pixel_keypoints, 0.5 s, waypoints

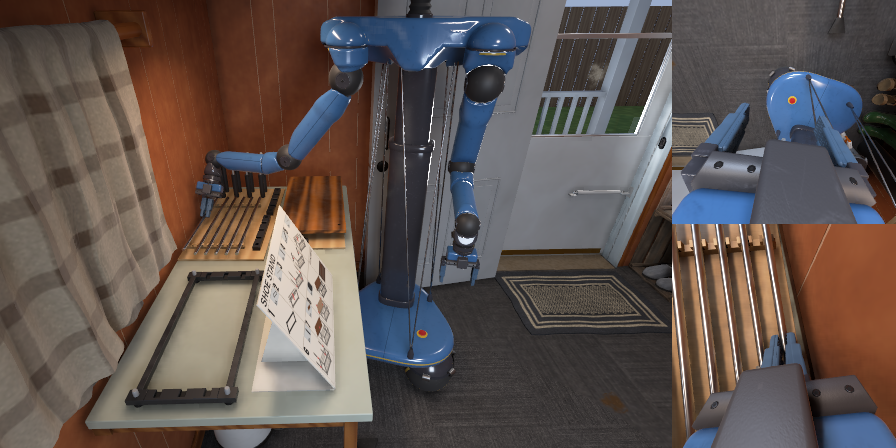R -520 -40 1505, -15 99 -6, -99 -15 -7, 10. L 424 193 1326, 1 86 50, -98 -9 16, 94. Base. Camera 1549, -1 -86 -50

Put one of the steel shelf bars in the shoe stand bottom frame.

R375455398373505397368504398 L624538500 B500500500
